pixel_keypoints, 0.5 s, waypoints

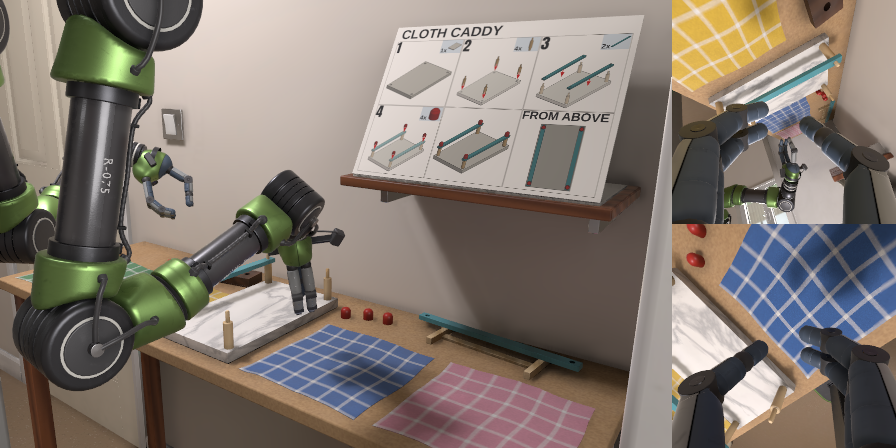R -60 131 1024, 9 87 48, 21 46 -86, 30, tips 0 -24 145, 12 23 146, -12 23 146. L -359 -41 1326, 58 80 -12, 78 -51 35, 29, tips 0 24 145, 12 -23 147, -12 -23 147. Base. Camera 501, 1 -97 -24

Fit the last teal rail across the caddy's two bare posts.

R522567431539639436533672431t500500500i500500500m500500500 L315411500354463501333481499t500500500i500500500m500500500 B500500500
